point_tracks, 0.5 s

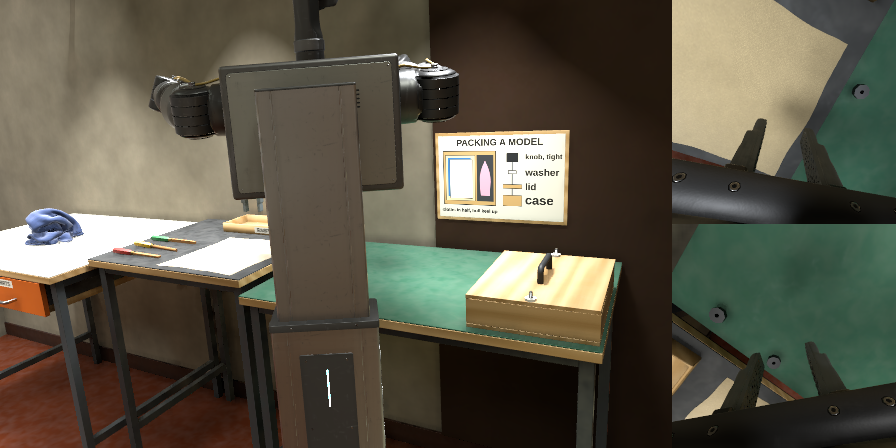R 14 -53 1746, 7 97 23, 43 18 -89, 48. L -264 -52 1763, 7 97 23, 94 1 -35, 40. Base. Camera 535, -7 -97 -23
0: (336.7, 168.3, 1.719)
1: (334.8, 204.5, 1.776)
2: (344.2, 207.8, 1.716)
10: (248.0, 169.3, 1.736)
11: (260.5, 206.8, 1.753)
12: (243.8, 206.7, 1.774)
base: (0.000, 0.000, 0.000)

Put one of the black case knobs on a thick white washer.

0: (337.4, 168.3, 1.718)
1: (335.4, 204.5, 1.776)
2: (344.9, 207.8, 1.716)
10: (248.5, 169.3, 1.737)
11: (260.9, 206.8, 1.753)
12: (244.2, 206.7, 1.775)
base: (0.000, 0.000, 0.143)
